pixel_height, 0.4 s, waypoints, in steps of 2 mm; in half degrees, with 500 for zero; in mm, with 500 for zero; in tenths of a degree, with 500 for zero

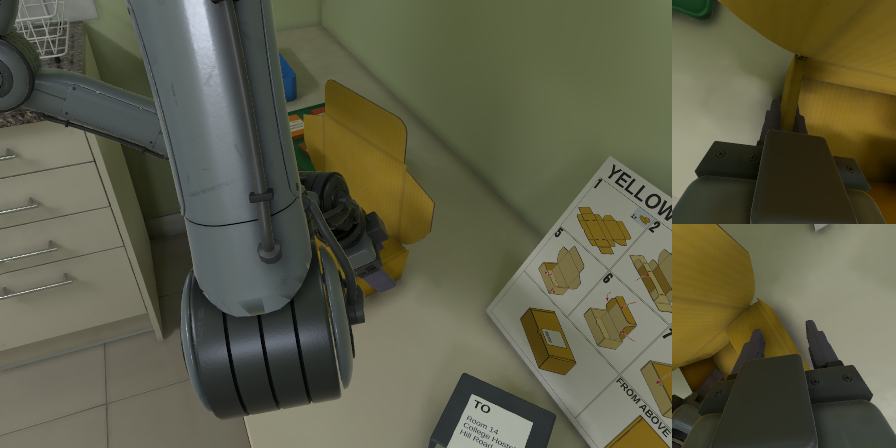R 60 571 603, 43 85 32, 21 25 -95, 60. L -78 639 820, 36 90 26, 59 0 -81, 13. Base. Camera 1461, -1 63 78, 100 1 0

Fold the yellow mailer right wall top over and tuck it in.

R368263433486474490499 L299216408501500498493 B500500500
